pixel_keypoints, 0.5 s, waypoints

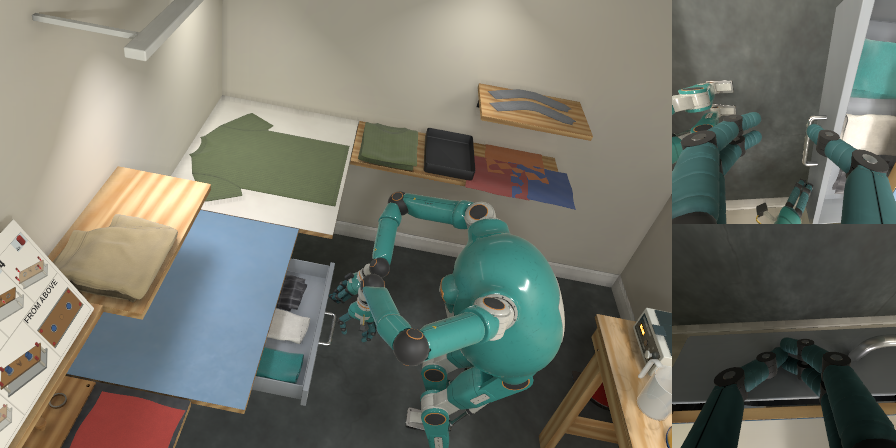R -6 272 2190, -69 50 53, -13 63 -77, 0, tips 0 -5 145, 12 4 146, -12 4 146. L 61 359 1905, -21 74 64, -97 -25 -2, 50, tips 0 34 145, 12 -33 147, -12 -33 147. Base. Camera 2351, 13 -75 -64

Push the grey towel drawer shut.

R512585503489601501488607501t500502499i500498499m500498499 L526626501505656500529665501t500501500i500500500m500500500 B500500500
